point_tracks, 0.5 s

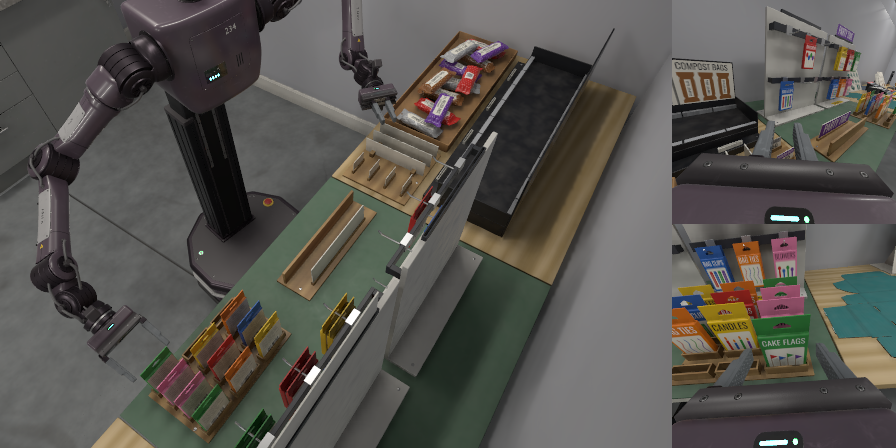R -424 304 1082, 76 65 5, -55 68 -49, 90. L 155 -314 1430, 28 81 -52, -96 23 -16, 26. Base. Camera 1153, 0 -59 -81
0: (105.6, 323.7, 1.077)
1: (164.8, 338.3, 1.109)
2: (128.6, 378.1, 1.056)
10: (374.0, 90.6, 1.492)
11: (379.6, 119.0, 1.426)
12: (394.1, 116.0, 1.433)
base: (0.000, 0.000, 0.000)

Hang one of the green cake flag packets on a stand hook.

0: (117.7, 333.5, 1.077)
1: (174.1, 350.5, 1.106)
2: (143.8, 385.0, 1.060)
10: (374.1, 90.9, 1.492)
11: (379.8, 119.3, 1.426)
12: (394.2, 116.3, 1.433)
